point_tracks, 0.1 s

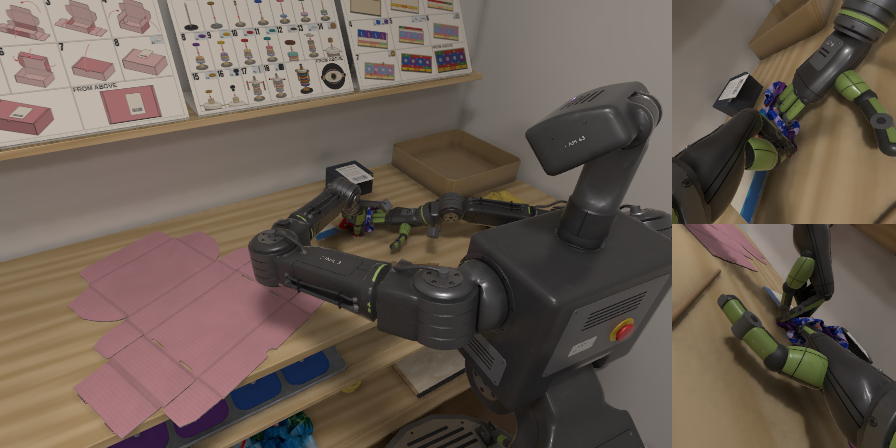R 151 49 1250, -29 68 67, -89 -46 7, 95, tips 120 35 37, 26 139 101, 4 150 106, -18 144 97, -24 37 55. L 63 22 1202, -1 79 62, -30 59 -75, 0, tips 14 -48 123, 23 -46 124, 5 -51 126, -10 -43 56, -22 -42 51. Base. Camera 1466, 2 -82 -57
0: (402.3, 211.4, 1.170)
1: (403.4, 248.5, 1.246)
2: (368.7, 230.8, 1.254)
3: (0.120, 0.035, 0.037)
4: (0.026, 0.139, 0.101)
5: (0.004, 0.150, 0.106)
6: (-0.018, 0.144, 0.097)
7: (-0.024, 0.037, 0.055)
10: (358.8, 196.0, 1.128)
11: (356.0, 232.8, 1.195)
12: (357.8, 228.6, 1.210)
13: (0.014, -0.048, 0.123)
14: (0.023, -0.046, 0.124)
15: (0.005, -0.051, 0.126)
16: (-0.010, -0.043, 0.056)
17: (-0.022, -0.042, 0.051)
base: (0.000, 0.000, 0.000)

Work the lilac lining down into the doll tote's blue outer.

0: (402.3, 211.4, 1.170)
1: (403.4, 248.5, 1.246)
2: (368.7, 230.7, 1.255)
5: (0.004, 0.149, 0.105)
10: (360.9, 198.6, 1.125)
11: (358.1, 235.6, 1.191)
12: (359.9, 231.4, 1.206)
13: (0.021, -0.085, 0.098)
14: (0.016, -0.027, 0.114)
15: (0.004, -0.029, 0.111)
16: (-0.010, -0.044, 0.056)
17: (-0.021, -0.041, 0.051)
